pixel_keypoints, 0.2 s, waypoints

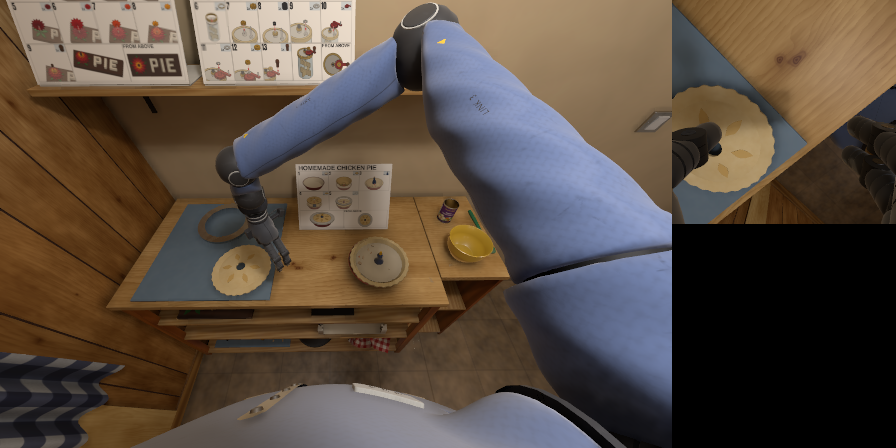R -225 96 788, 0 65 76, 70 54 -46, 115, tips 0 -70 176, 15 68 178, -15 68 178. Base. Head 0 49. Camera 837, 0 -66 -75

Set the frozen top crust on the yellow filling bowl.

R413513507410528504437562511t500500500i500500500m500500500 B500500500 E500500
